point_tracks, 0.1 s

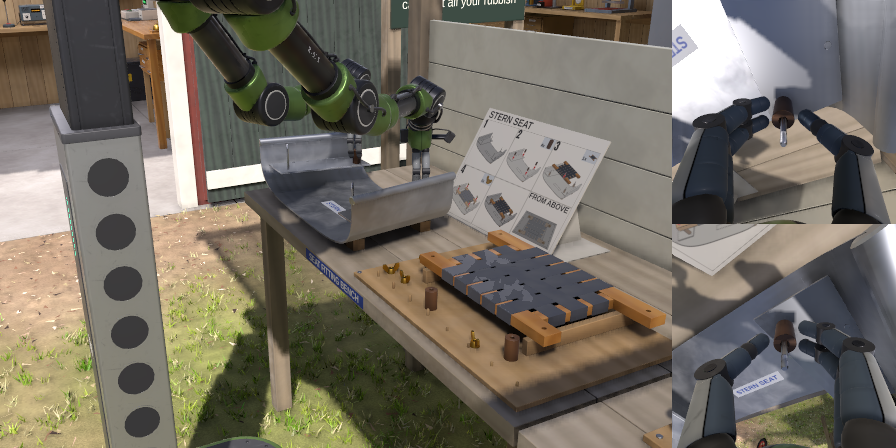R 204 -105 1727, 2 94 35, 1 35 -94, 32, tips 0 -25 146, 12 24 147, -12 24 147. L 59 -213 2015, 2 94 35, 13 -35 93, 31, tips 0 25 145, 12 -24 146, -12 -24 146. Base. Camera 1401, -2 -93 -36
0: (418.6, 133.1, 1.684)
1: (416.1, 177.4, 1.751)
2: (418.6, 183.6, 1.703)
3: (0.000, -0.025, 0.146)
4: (0.012, 0.024, 0.147)
5: (-0.012, 0.024, 0.147)
10: (354.9, 108.2, 1.972)
11: (356.2, 147.2, 2.039)
12: (354.4, 151.7, 1.991)
13: (0.000, 0.025, 0.145)
14: (0.012, -0.024, 0.146)
15: (-0.012, -0.024, 0.146)
base: (0.000, 0.000, 0.000)

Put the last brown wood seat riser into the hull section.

0: (418.9, 120.3, 1.673)
1: (416.5, 165.5, 1.740)
2: (419.0, 171.4, 1.691)
10: (354.9, 97.4, 1.960)
11: (356.2, 137.0, 2.026)
12: (354.4, 141.3, 1.978)
13: (0.000, 0.024, 0.145)
